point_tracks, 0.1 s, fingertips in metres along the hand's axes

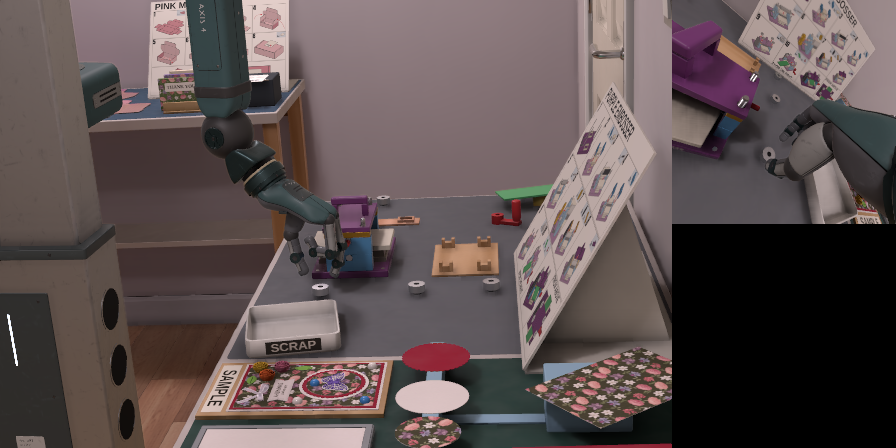R -25 64 1637, 12 95 28, 89 2 -46, 21, tips 15 21 124, 15 72 125, 7 44 75. Base. Camera 591, -8 -95 -30
0: (307.6, 187.4, 1.603)
1: (305.4, 265.9, 1.646)
2: (330.2, 267.1, 1.627)
3 thumb: (0.015, 0.021, 0.124)
4 index: (0.015, 0.072, 0.125)
5 middle: (0.007, 0.044, 0.075)
base: (0.000, 0.000, 0.000)

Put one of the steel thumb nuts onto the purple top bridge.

0: (308.5, 198.2, 1.608)
1: (306.4, 276.1, 1.651)
2: (331.2, 277.4, 1.632)
3 thumb: (0.016, 0.021, 0.124)
